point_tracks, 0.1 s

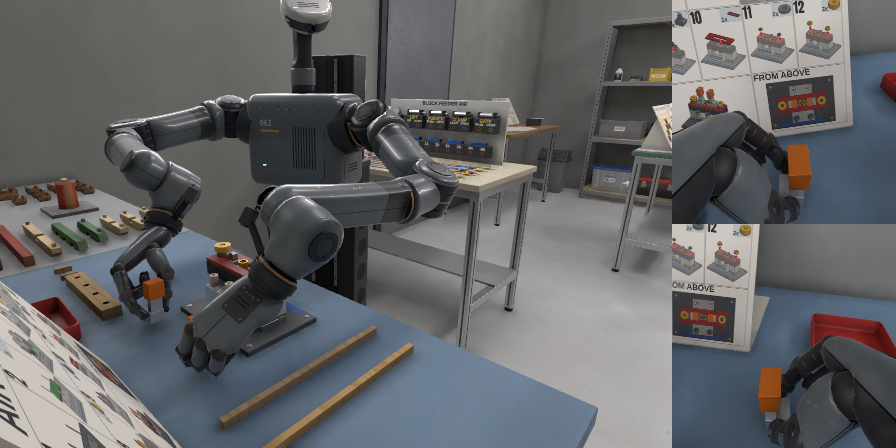R -301 137 702, 34 93 -9, -82 25 -52, 7, tips 14 30 123, 25 63 124, 6 44 68, -13 40 60. L -176 177 579, -37 72 59, 54 -35 77, 7, tips 14 -29 123, 25 -62 125, 6 -44 68, -13 -41 60. Base. Camera 375, 0 -95 -30
0: (128.6, 237.7, 0.712)
1: (159.3, 303.8, 0.709)
2: (142.4, 309.5, 0.695)
3: (0.014, 0.030, 0.123)
4: (0.025, 0.063, 0.124)
5: (0.006, 0.044, 0.068)
6: (-0.013, 0.040, 0.060)
10: (224.0, 299.3, 0.509)
11: (212.0, 348.4, 0.589)
12: (196.5, 360.1, 0.569)
13: (0.014, -0.029, 0.123)
14: (0.025, -0.062, 0.125)
15: (0.006, -0.044, 0.068)
16: (-0.013, -0.041, 0.060)
base: (0.000, 0.000, 0.000)

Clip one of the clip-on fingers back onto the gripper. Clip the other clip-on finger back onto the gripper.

0: (140.3, 218.4, 0.712)
1: (168.8, 285.1, 0.706)
2: (156.2, 289.1, 0.696)
3: (0.021, 0.054, 0.115)
4: (0.023, 0.039, 0.115)
5: (0.006, 0.044, 0.066)
6: (-0.013, 0.041, 0.058)
10: (233.3, 267.4, 0.519)
11: (217.7, 321.5, 0.596)
12: (206.8, 329.3, 0.581)
13: (0.020, -0.053, 0.115)
14: (0.023, -0.038, 0.114)
15: (0.006, -0.044, 0.066)
16: (-0.013, -0.042, 0.058)
